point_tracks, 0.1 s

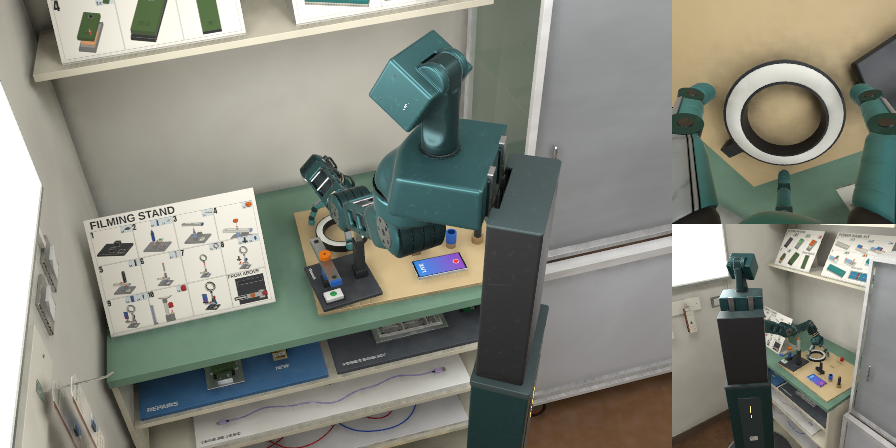R 17 6 2087, 7 77 64, -73 48 -49, 148, tips 0 -90 148, 76 44 150, -77 44 149. Base. Camera 1375, -7 -77 -64
0: (338.0, 191.0, 2.011)
1: (362.3, 211.1, 2.129)
2: (318.8, 239.8, 2.046)
3: (0.000, -0.090, 0.148)
4: (0.076, 0.044, 0.150)
5: (-0.077, 0.044, 0.149)
base: (0.000, 0.000, 0.000)

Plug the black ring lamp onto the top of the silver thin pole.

0: (337.9, 193.0, 2.014)
1: (362.2, 212.9, 2.132)
2: (318.7, 241.7, 2.050)
3: (0.000, -0.089, 0.149)
4: (0.076, 0.044, 0.151)
5: (-0.075, 0.043, 0.151)
